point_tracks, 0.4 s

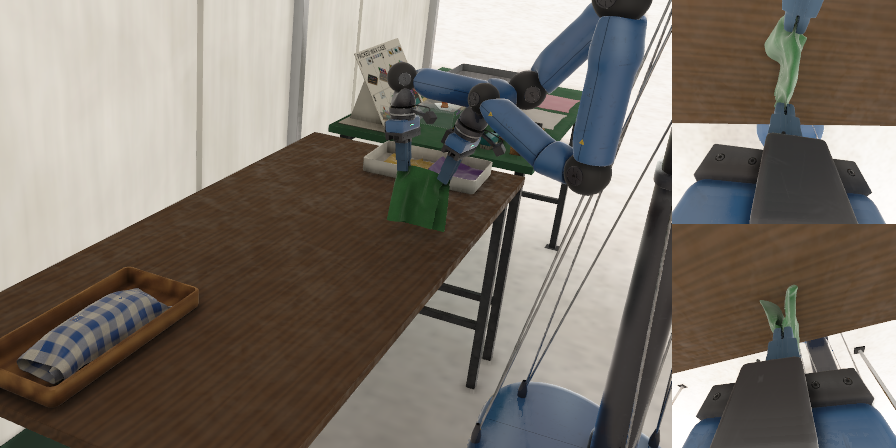R 173 -148 2043, 4 96 29, 56 -26 78, 2. L 271 -117 1991, -34 79 51, 56 -26 78, 2. Base. Camera 1632, 7 -92 -40
0: (402.0, 118.0, 2.008)
1: (400.6, 165.7, 2.035)
2: (405.0, 163.9, 2.052)
10: (464.4, 135.2, 1.929)
11: (446.1, 175.1, 1.999)
12: (442.0, 177.0, 1.982)
base: (0.000, 0.000, 0.000)

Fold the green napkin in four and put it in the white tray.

0: (413.6, 105.4, 2.030)
1: (408.4, 152.7, 2.051)
2: (414.1, 152.1, 2.065)
10: (465.6, 125.0, 1.916)
11: (448.2, 165.6, 1.987)
12: (442.9, 166.4, 1.974)
